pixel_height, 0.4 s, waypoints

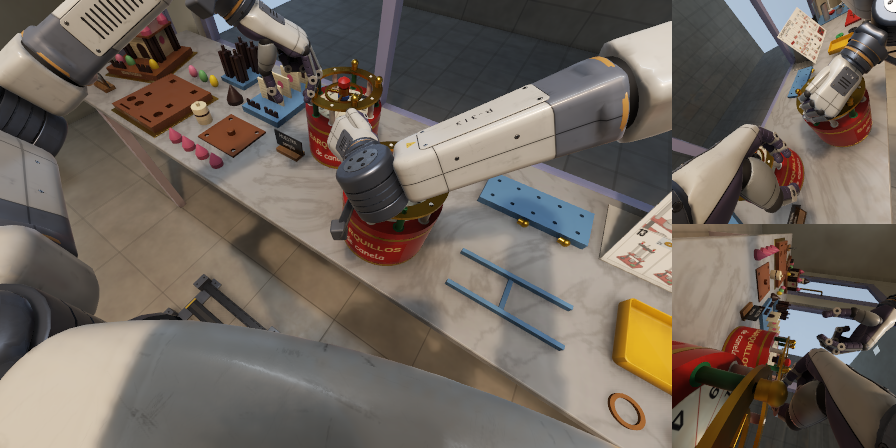R 60 342 407, 52 51 69, -76 -9 64, 7, tips 15 32 124, 15 61 126, 7 45 63, -10 43 56, -22 42 51. L -80 278 466, 0 100 0, -98 0 -17, 37, tips 15 -21 124, 24 -73 126, 6 -73 125, -10 -40 66, -21 -39 59. Camera 550, 0 84 54, 100 0 0

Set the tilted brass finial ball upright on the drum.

R367140216500500500502t500498500i500502500m500499501r500500501l500500500 L292094272t500500500i500500500m500500500r500500500l500500500
